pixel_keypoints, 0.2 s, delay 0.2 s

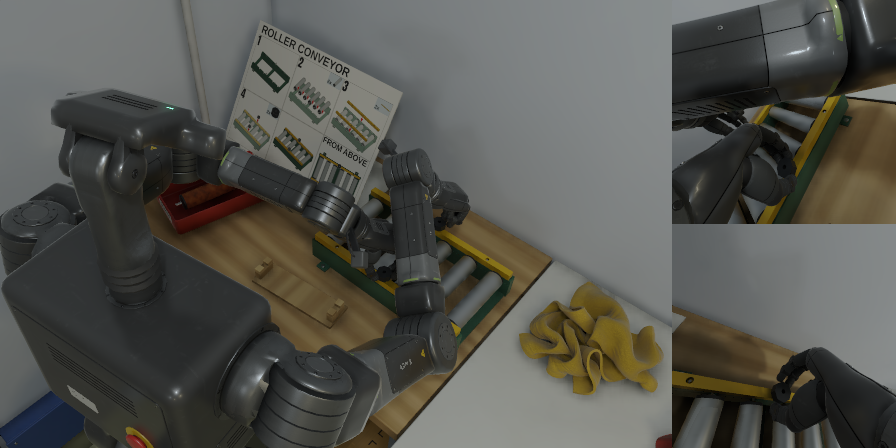R 210 -3 1298, -1 68 73, 89 -32 32, 30, tips 15 25 124, 24 70 126, 6 69 125, -9 41 57, -22 41 51. L 90 93 1205, -1 68 73, -95 23 -22, 21, tips 16 -30 124, 24 -66 125, 6 -67 125, -9 -40 60, -21 -40 54. Base. Camera 1026, 1 -68 -73

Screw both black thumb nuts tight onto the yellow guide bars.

R610433498599512491606484506t500499500i500499500m501501500r499498507l502497507 L550507501539567507552573495t502474489i497514496m499515494r499499497l500499497 B500500500
